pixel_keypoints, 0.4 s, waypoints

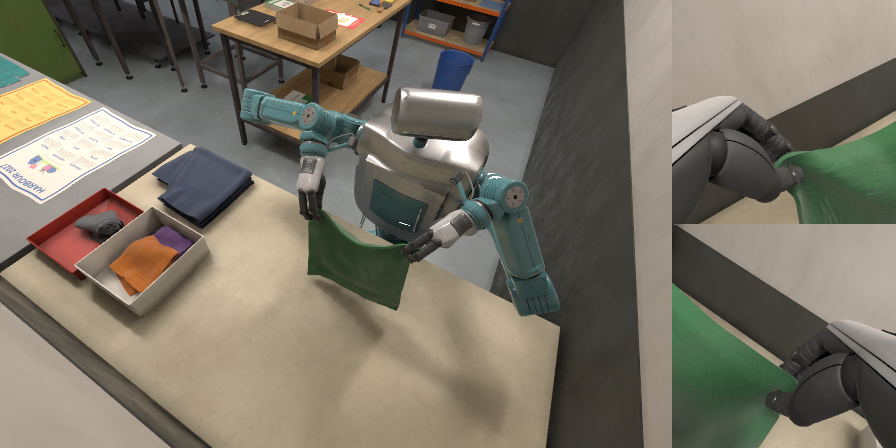R -48 -24 769, 9 83 54, -35 54 -77, 0, tips 15 41 123, 21 55 125, 5 54 124. L 158 59 675, -62 52 59, 52 -29 81, 0, tips 17 -41 123, 21 -57 125, 4 -52 122. Base. Camera 1684, 7 -61 -79

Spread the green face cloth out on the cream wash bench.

R478400510482468503478473502t502517493i499487495m500496498 L615500526572537531569542533t500484493i499512496m500500500 B500499500
